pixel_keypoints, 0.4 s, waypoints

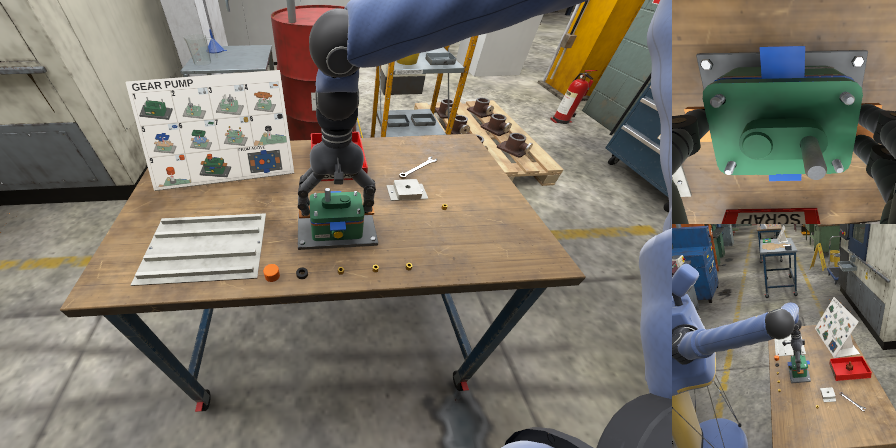R 1 -47 746, -1 67 74, -100 -1 0, 128, tips 0 -76 177, 15 73 178, -15 75 178. Base. Head -12 45. Camera 587, 0 -71 -71

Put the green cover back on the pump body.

R500410500534471500466470501t500492500i500512500m500508500 B500500500
